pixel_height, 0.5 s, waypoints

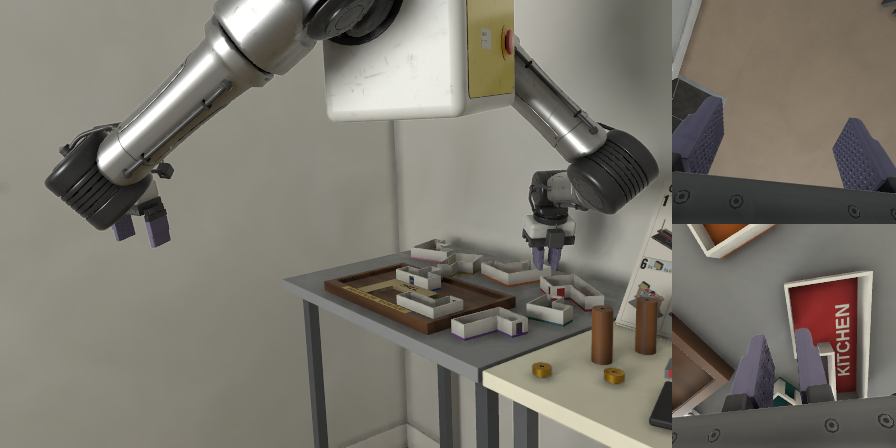R 431 380 1335, -1 97 26, 100 0 4, 22. L -374 229 1146, 7 99 14, 80 3 -60, 94. Base. Camera 462, -1 20 98, 100 6 0

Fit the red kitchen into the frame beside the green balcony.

R548266068500504500500 B500500500
